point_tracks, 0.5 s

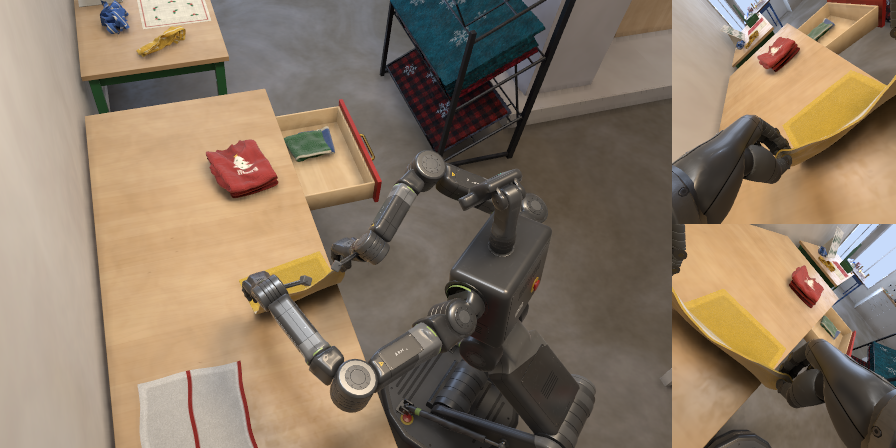R 17 130 1777, -2 65 76, -58 -63 52, 0, tips 15 45 122, 21 57 125, 5 56 124, -12 52 122, -27 54 109. L -198 210 1699, -6 62 78, 38 73 -56, 0, tips 15 -45 122, 21 -57 125, 4 -55 123, -13 -53 122, -28 -55 109. Base. Camera 2383, 6 -62 -78
0: (342.2, 241.5, 1.686)
1: (342.9, 269.6, 1.771)
2: (339.0, 265.1, 1.782)
3: (0.015, 0.045, 0.122)
4: (0.021, 0.057, 0.125)
5: (0.005, 0.056, 0.124)
6: (-0.012, 0.052, 0.122)
7: (-0.027, 0.054, 0.109)
10: (262.9, 273.9, 1.605)
11: (265.6, 300.7, 1.693)
12: (263.3, 295.0, 1.705)
13: (0.015, -0.045, 0.122)
14: (0.021, -0.057, 0.125)
15: (0.004, -0.055, 0.123)
16: (-0.013, -0.053, 0.122)
17: (-0.028, -0.055, 0.109)
base: (0.000, 0.000, 0.000)

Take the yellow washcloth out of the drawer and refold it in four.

0: (332.8, 233.0, 1.725)
1: (335.7, 263.0, 1.804)
2: (331.9, 258.8, 1.816)
3: (0.017, 0.058, 0.116)
4: (0.020, 0.046, 0.121)
5: (0.004, 0.053, 0.123)
6: (-0.012, 0.053, 0.122)
7: (-0.027, 0.055, 0.109)
10: (255.3, 263.1, 1.647)
11: (259.5, 292.8, 1.727)
12: (257.5, 287.6, 1.739)
13: (0.017, -0.059, 0.115)
14: (0.020, -0.046, 0.121)
15: (0.004, -0.054, 0.123)
